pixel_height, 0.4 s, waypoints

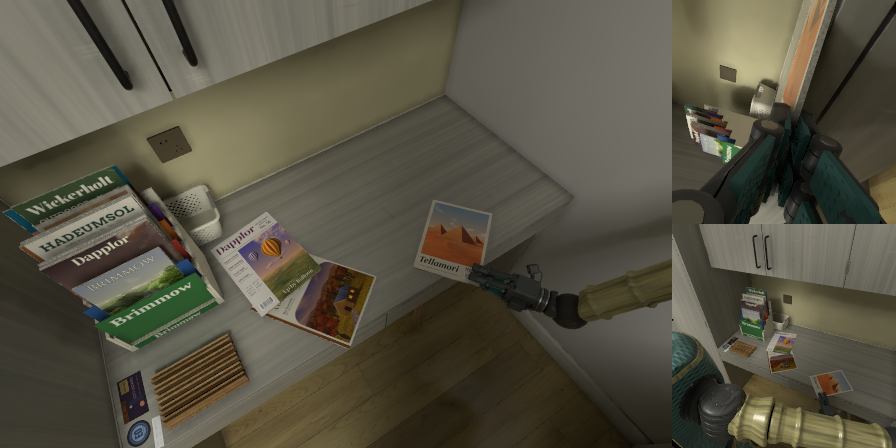R 314 905 426, -88 0 47, 0 100 0, 4. Base. Camera 909, -6 83 56, 100 7 0

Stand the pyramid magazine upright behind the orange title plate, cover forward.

R478267050510504503496
